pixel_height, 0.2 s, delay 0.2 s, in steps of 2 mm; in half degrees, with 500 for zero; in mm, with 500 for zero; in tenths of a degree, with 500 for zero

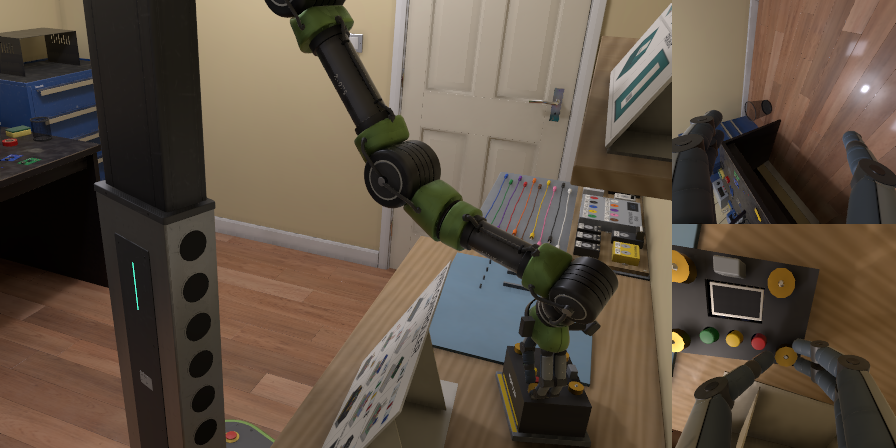R 362 666 849, 0 100 0, 16 0 -99, 20, tips 0 -19 145, 12 18 147, -12 18 147. L -613 702 1833, 5 74 67, -12 67 -73, 126, tips 0 75 145, 12 -74 147, -12 -74 147. Base. Camera 1620, 1 41 91, 100 -3 0

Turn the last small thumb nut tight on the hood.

R535384475499531501480t500508497i500493498m500492497 L133183459500500500500 B500500500
